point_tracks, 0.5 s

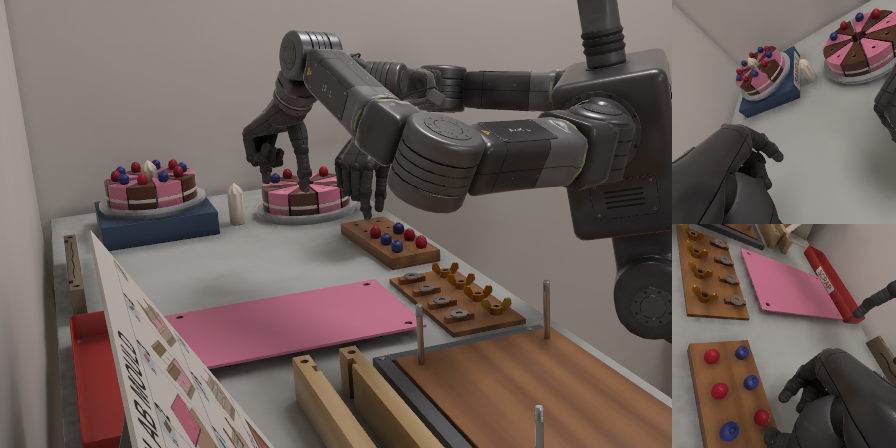R 62 -27 1542, 7 96 28, -46 28 -84, 16, tips 15 25 124, 15 69 125, 7 43 74, -10 40 66, -21 39 60. L -80 -69 1431, 7 96 28, 67 16 -73, 53, tips 15 -1 124, 15 -93 125, 6 -44 74, -10 -40 66, -21 -39 59. Base. Camera 1337, -7 -96 -28
0: (367.8, 136.3, 1.508)
1: (376.8, 204.2, 1.557)
2: (367.7, 210.0, 1.526)
3: (0.015, 0.025, 0.124)
4: (0.015, 0.069, 0.125)
5: (0.007, 0.043, 0.074)
6: (-0.010, 0.040, 0.066)
7: (-0.021, 0.039, 0.060)
10: (276.7, 101.4, 1.397)
11: (298.5, 181.6, 1.405)
12: (269.2, 175.6, 1.457)
13: (0.015, -0.001, 0.124)
14: (0.015, -0.093, 0.125)
15: (0.006, -0.044, 0.074)
16: (-0.010, -0.040, 0.066)
17: (-0.021, -0.039, 0.059)
base: (0.000, 0.000, 0.000)

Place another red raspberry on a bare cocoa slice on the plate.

0: (369.5, 140.5, 1.505)
1: (378.4, 208.6, 1.554)
2: (369.2, 214.4, 1.523)
4: (0.015, 0.068, 0.125)
5: (0.006, 0.044, 0.074)
7: (-0.021, 0.040, 0.059)
10: (276.9, 101.2, 1.398)
11: (298.7, 181.4, 1.405)
12: (269.3, 175.3, 1.458)
13: (0.015, 0.000, 0.124)
16: (-0.010, -0.040, 0.065)
17: (-0.021, -0.039, 0.060)
